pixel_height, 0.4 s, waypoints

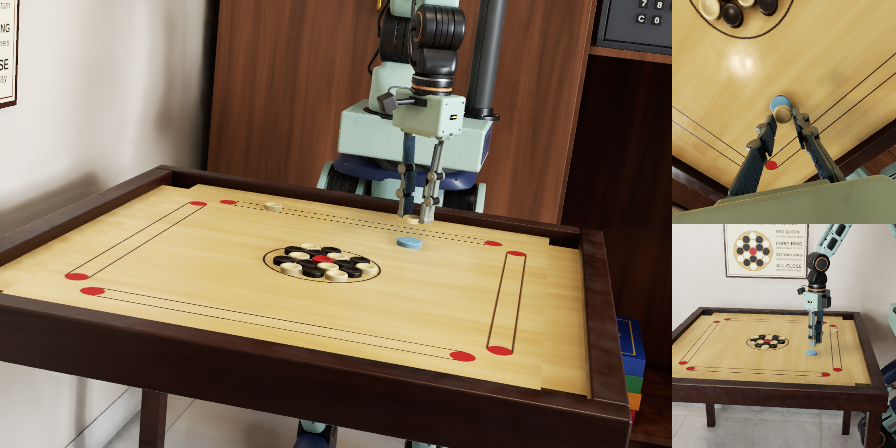R 168 367 1591, 1 100 1, -74 0 68, 29. Base. Camera 428, 3 25 97, 99 -11 0

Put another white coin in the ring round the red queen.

R381218052499500501494 B500500500
